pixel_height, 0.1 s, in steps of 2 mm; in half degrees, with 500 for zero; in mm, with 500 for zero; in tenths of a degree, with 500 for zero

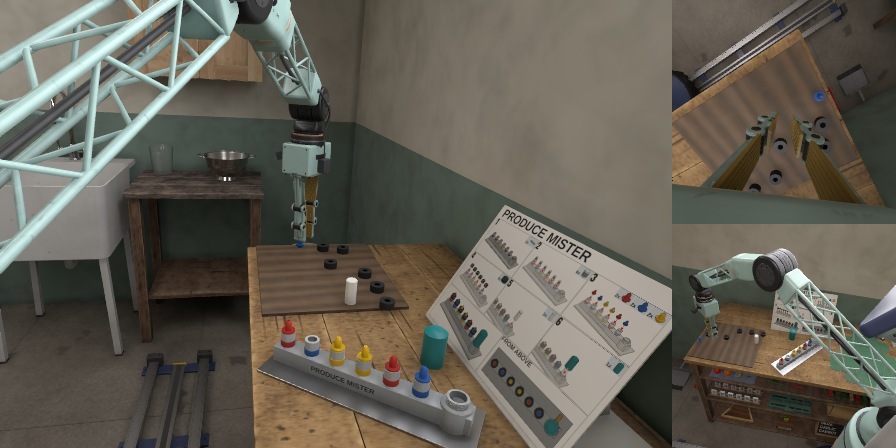R -62 418 1130, 0 100 -2, 45 2 89, 28. Base. Camera 1374, 2 33 94, 100 -6 0

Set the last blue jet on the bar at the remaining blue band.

R301227472503500500500 B500500500
